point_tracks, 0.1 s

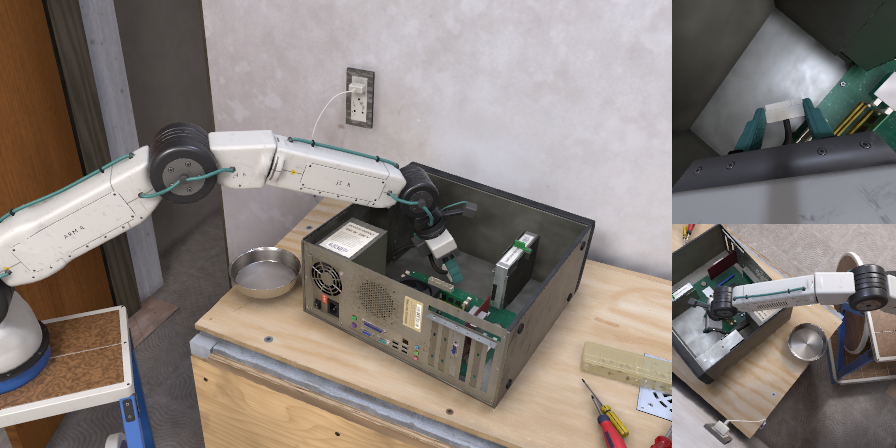R 243 94 1358, 42 70 58, 25 52 -81, 51. Camera 1725, 0 -84 -54
0: (431.0, 228.1, 1.288)
1: (443.6, 258.0, 1.386)
2: (456.9, 277.5, 1.329)

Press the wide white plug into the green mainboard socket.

0: (439.6, 224.2, 1.274)
1: (446.5, 258.5, 1.370)
2: (458.9, 275.3, 1.320)
